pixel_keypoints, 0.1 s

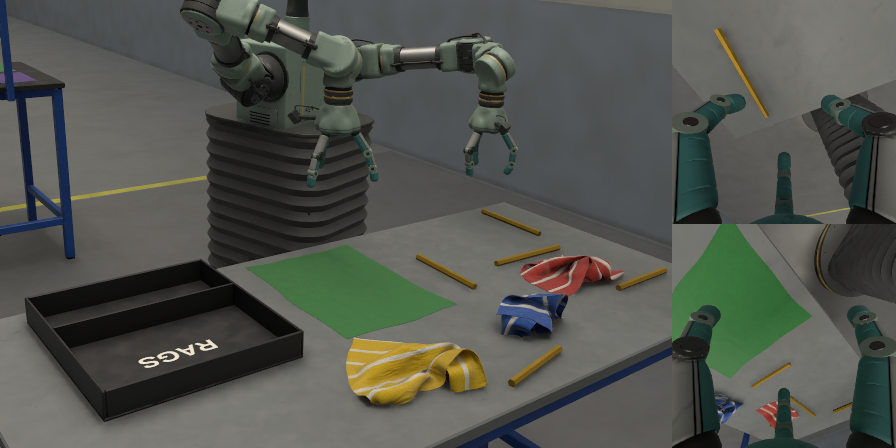R -1 -108 1662, -4 94 34, 59 -26 77, 142, tips 0 -82 147, 71 41 147, -71 41 147. L 359 -140 1916, -4 94 35, -74 20 -65, 93, tips 0 54 147, 48 -27 146, -48 -27 146. Base. Camera 655, 4 -94 -34

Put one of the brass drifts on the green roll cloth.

R501339500 L659346502640423504667413500t500495500i495502500m505502500
